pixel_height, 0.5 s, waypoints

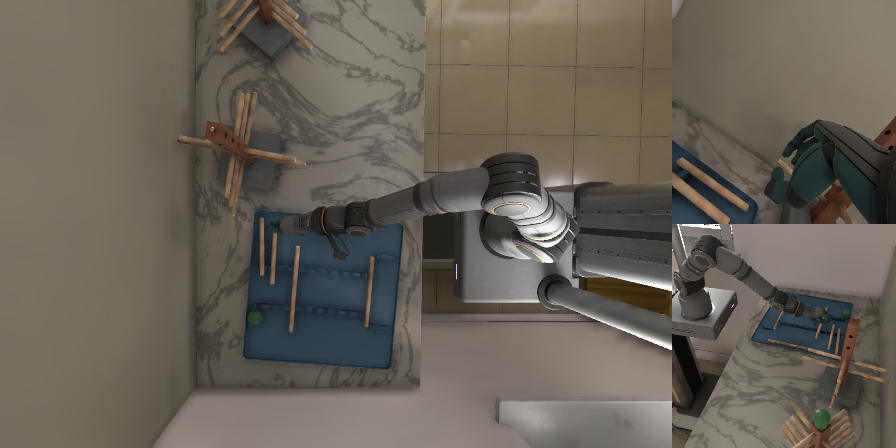R -112 948 -49, -48 86 -17, -88 -47 11, 9, tips 15 24 90, 14 55 91, 5 37 62. Base. Camera 1106, 3 100 -3, 100 -3 0

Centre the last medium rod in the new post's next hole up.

R298254047486491480501t500500500i500500500m500500500 B500500500
